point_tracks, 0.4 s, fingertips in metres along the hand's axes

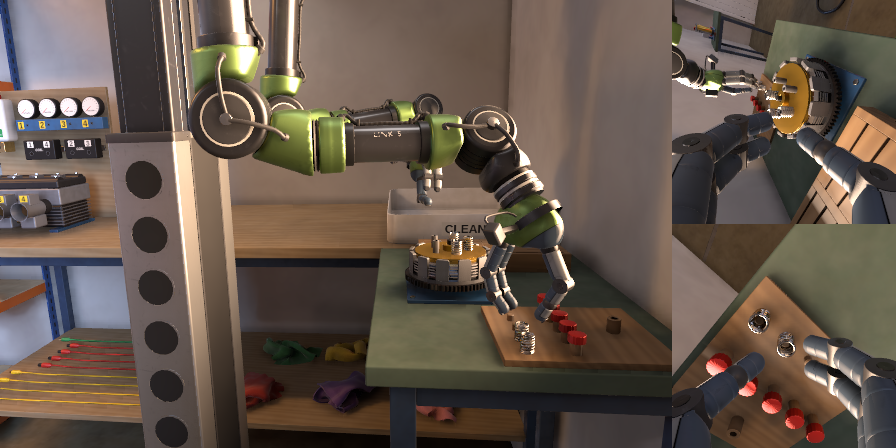R 259 112 671, 4 98 20, -66 -13 74, 32, tips 0 -25 146, 12 24 147, -12 24 146. L 200 -67 1038, 0 65 -76, -12 76 64, 20, tips 0 19 146, 12 -18 146, -12 -18 147. Base. Camera 1167, -3 -98 -20
0: (526.9, 219.0, 0.646)
1: (541.5, 309.2, 0.652)
2: (505.8, 299.7, 0.690)
3 thumb: (0.000, -0.025, 0.146)
4 index: (0.012, 0.024, 0.147)
5 middle: (-0.012, 0.024, 0.146)
10: (421.2, 160.8, 1.130)
11: (426.4, 199.1, 1.051)
12: (430.9, 184.1, 1.025)
13 thumb: (0.000, 0.019, 0.146)
14 index: (0.012, -0.018, 0.146)
15 middle: (-0.012, -0.018, 0.147)
base: (0.000, 0.000, 0.000)

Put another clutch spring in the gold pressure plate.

0: (527.1, 234.5, 0.652)
1: (537.4, 322.9, 0.660)
2: (510.0, 315.2, 0.690)
3 thumb: (0.000, -0.018, 0.146)
4 index: (0.012, 0.018, 0.147)
5 middle: (-0.012, 0.018, 0.146)
10: (421.4, 160.8, 1.129)
11: (426.5, 199.2, 1.051)
12: (431.1, 184.1, 1.025)
13 thumb: (0.000, 0.020, 0.146)
14 index: (0.012, -0.017, 0.146)
15 middle: (-0.012, -0.019, 0.147)
